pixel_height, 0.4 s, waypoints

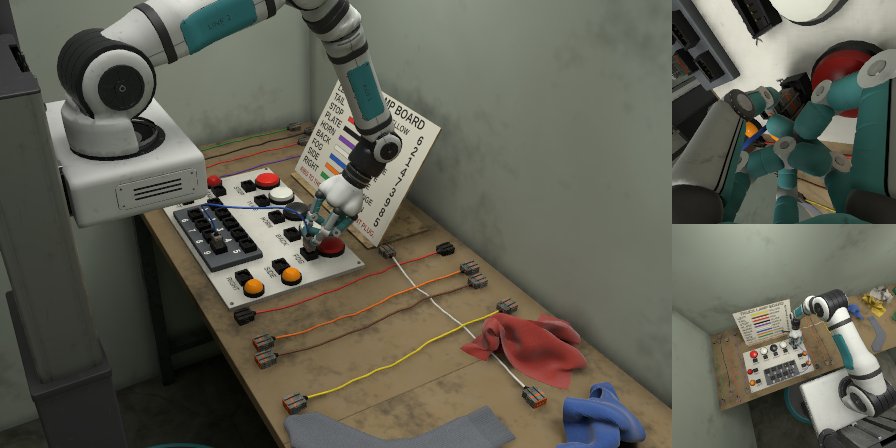R -43 830 1255, -56 81 -17, 51 18 -84, 15, tips 0 -20 151, 25 -8 108, -5 -6 133, -6 18 144, 20 7 93. Base. Camera 894, 0 54 84, 100 -1 0

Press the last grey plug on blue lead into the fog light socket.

R313238056501501499485t500520490i500500501m500500500r506481489l499500501 B500500500
